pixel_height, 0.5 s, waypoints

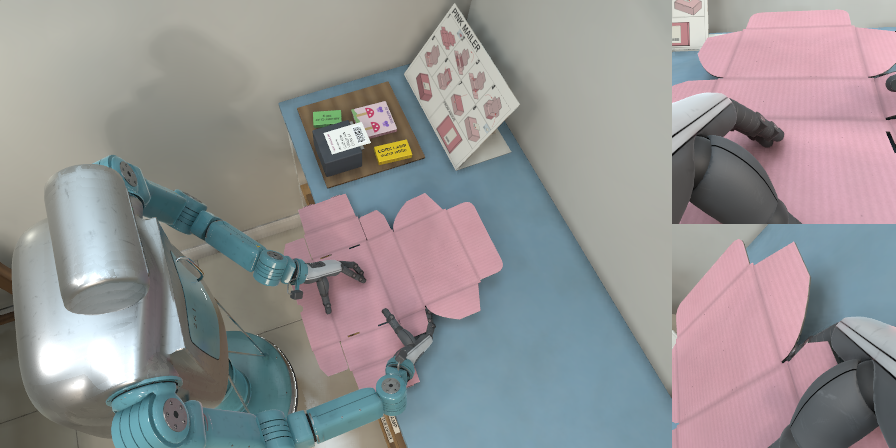R 123 1308 398, -25 16 96, 88 44 16, 96, tips 15 -12 123, 20 109 123, 4 106 125. L -30 1335 455, 45 78 -42, -73 5 -69, 96, tips 15 12 123, 21 -106 124, 7 -109 124. Base. Camera 1354, -4 90 44, 100 4 0

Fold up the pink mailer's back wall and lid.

R406311047500500499499t500501500i502495502m500499500 L343295008493501508499t500500500i500500500m495508504 B500500500
